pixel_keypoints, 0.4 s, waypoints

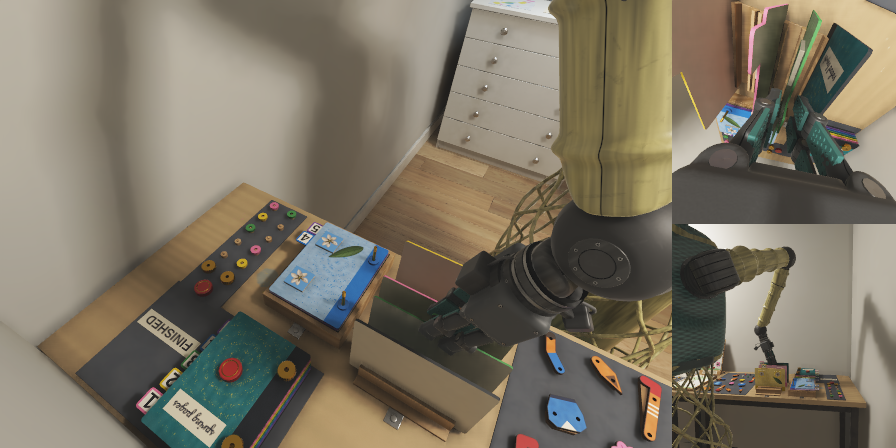R 140 130 455, -31 51 81, -52 62 -59, 19. Base. Camera 1375, 3 -69 -72

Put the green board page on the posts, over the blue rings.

R670614532610643524600679525 B500500500
